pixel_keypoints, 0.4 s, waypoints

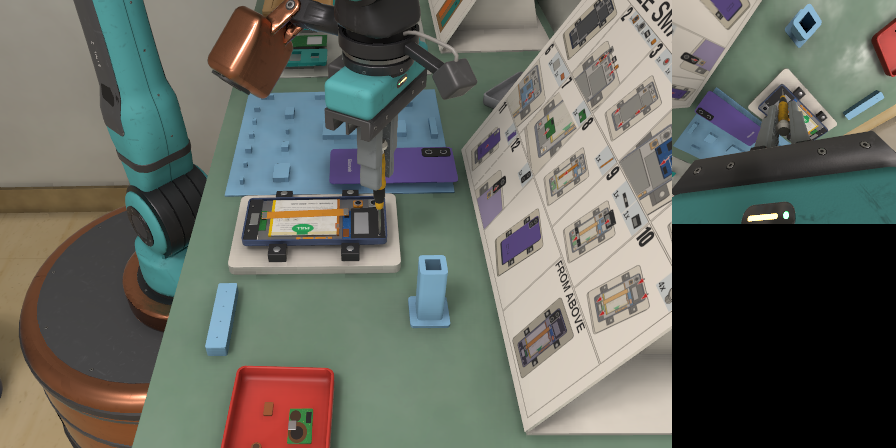R 42 -55 646, 3 75 66, -53 57 -62, 15. Camera 1364, -3 -75 -66

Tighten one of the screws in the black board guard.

R541252492540407488539425498
